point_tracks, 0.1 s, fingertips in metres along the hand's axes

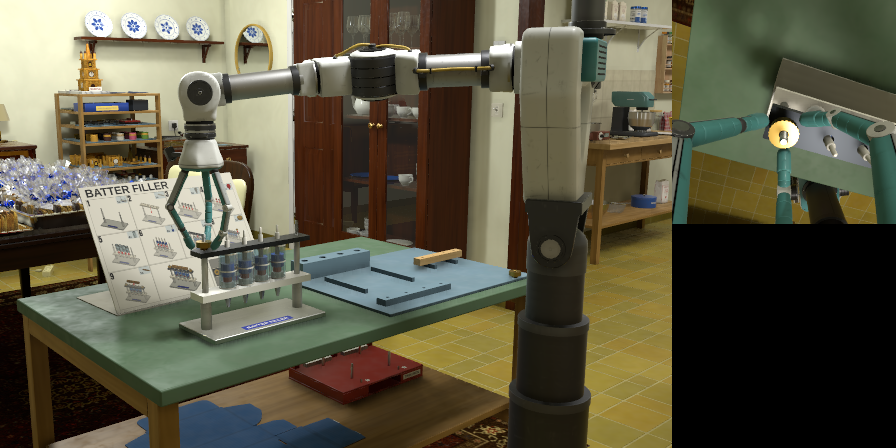R -259 36 1483, 0 98 19, 88 -9 46, 37, tips 0 -24 199, 22 12 200, -22 12 200. Base. Camera 507, 0 -98 -19
0: (200.9, 180.8, 1.461)
1: (188.8, 242.9, 1.470)
2: (216.7, 240.1, 1.496)
3 thumb: (0.000, -0.024, 0.199)
4 index: (0.022, 0.012, 0.200)
5 middle: (-0.022, 0.012, 0.200)
base: (0.000, 0.000, 0.000)

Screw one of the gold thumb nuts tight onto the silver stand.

0: (200.7, 180.9, 1.459)
1: (194.3, 244.4, 1.457)
2: (211.1, 238.7, 1.508)
3 thumb: (0.000, -0.025, 0.199)
4 index: (0.021, 0.012, 0.200)
5 middle: (-0.022, 0.012, 0.199)
